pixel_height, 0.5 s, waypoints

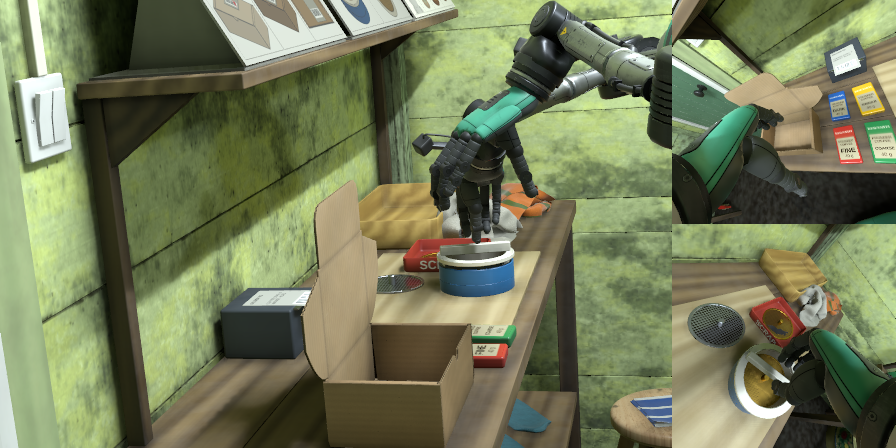R 191 430 1805, 1 100 1, -8 -1 100, 28, tips 14 25 124, 21 68 125, 5 68 125, -12 67 121, -28 67 109. L 166 284 1394, 0 100 0, 99 0 14, 96, tips 15 12 123, 21 -106 124, 4 -106 125, -13 -107 122, -28 -104 102. Camera 532, -2 21 98, 100 8 0

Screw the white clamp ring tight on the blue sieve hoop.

R471231102500392501562t501468501i500534500m499535500r500537500l500535494 L485193248
